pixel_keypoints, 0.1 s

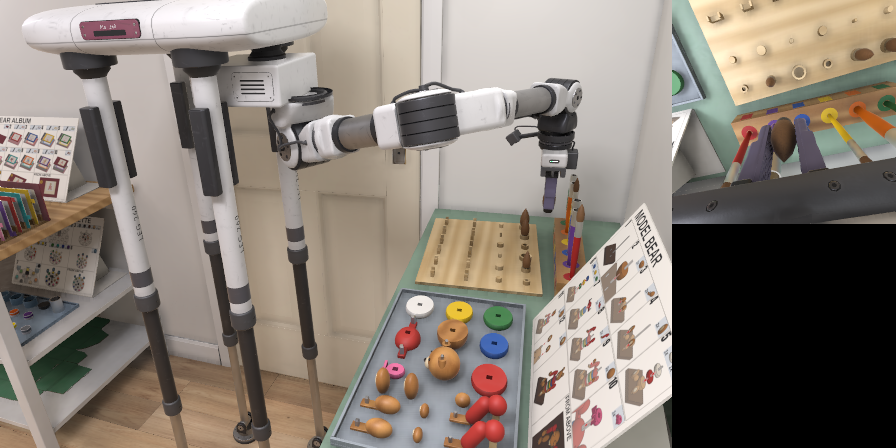R 459 -51 1113, 7 90 42, 35 -42 84, 25. Base. Camera 615, -6 -91 -41

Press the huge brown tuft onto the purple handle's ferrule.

R732365461725451471725447453 B500500500
